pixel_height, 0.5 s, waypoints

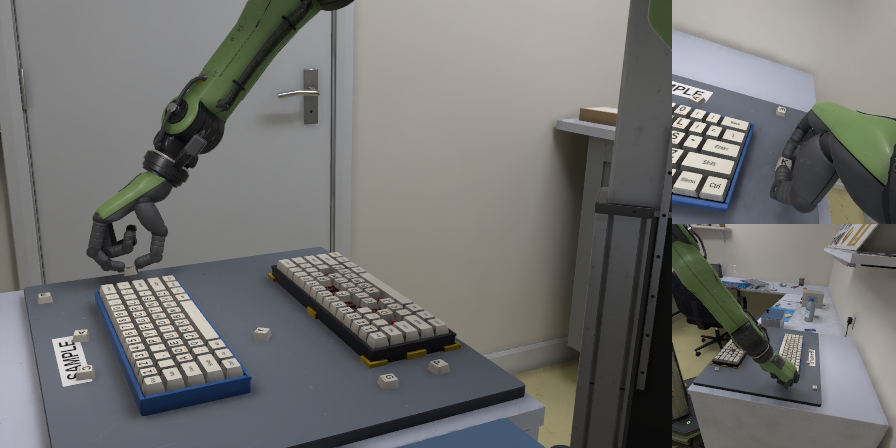R -276 334 919, 10 97 -24, -97 4 -23, 4, tips 18 32 107, 18 58 109, 7 43 69, -10 41 61. Base. Camera 364, 0 28 96, 100 -1 0

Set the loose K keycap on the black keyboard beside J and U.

R150295050495472498497t500501499i501496497m500500499r500500499 B500500500
